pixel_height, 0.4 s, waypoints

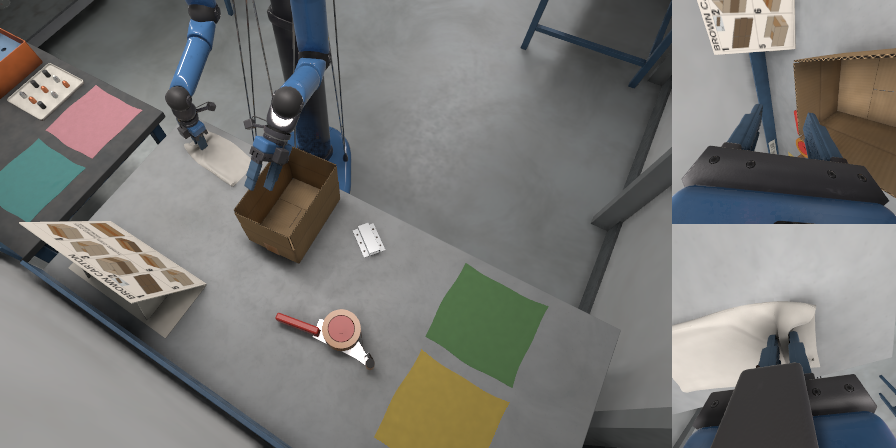R -545 1222 913, -2 100 -3, -74 0 67, 17. L -246 945 569, -40 65 -65, 54 74 40, 58. Base. Camera 1239, -4 90 43, 100 5 0

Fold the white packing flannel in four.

R200142017500500500513 L259183294 B500500500
